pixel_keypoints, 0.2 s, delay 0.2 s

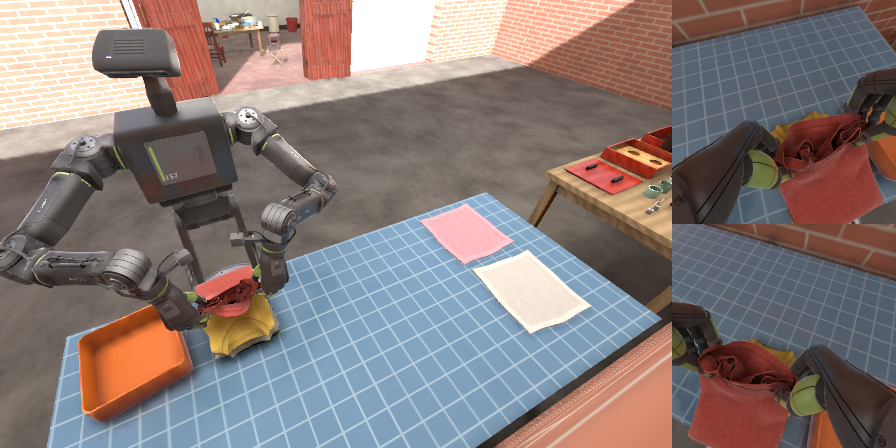R -321 208 765, 16 17 97, 41 89 -22, 3, tips 13 37 124, 16 56 126, 5 55 125, -12 50 121, -27 51 109. L -217 169 812, -59 43 68, -41 -89 21, 2, tips 14 -36 126, 21 -54 127, 2 -52 126, -13 -47 122, -28 -49 109. Base. Camera 1607, 0 -74 -68

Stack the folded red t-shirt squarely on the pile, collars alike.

R347657508375636507377645511t506532485i504481492m500493496r499500500l500500500 L443595507420606507422613510t505463483i499521490m502510494 B500500500
